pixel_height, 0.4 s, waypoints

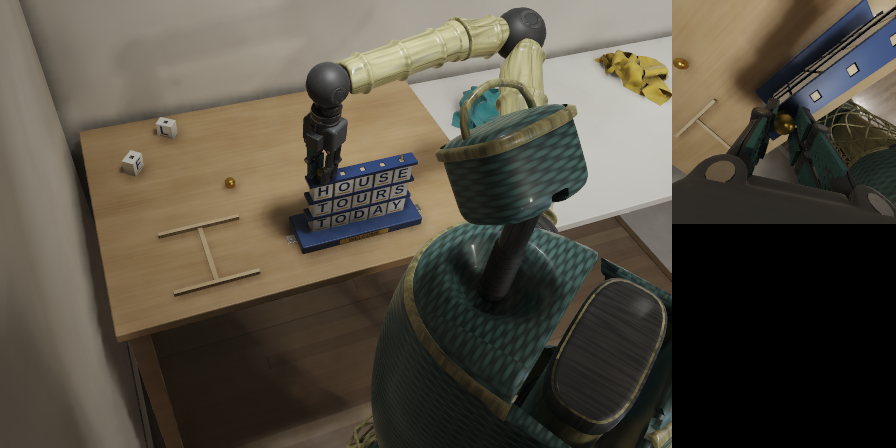R 31 964 1020, 0 100 0, 83 0 -55, 24. Base. Camera 1178, 5 75 67, 100 -6 0

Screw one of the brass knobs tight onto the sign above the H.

R321169215500520500490
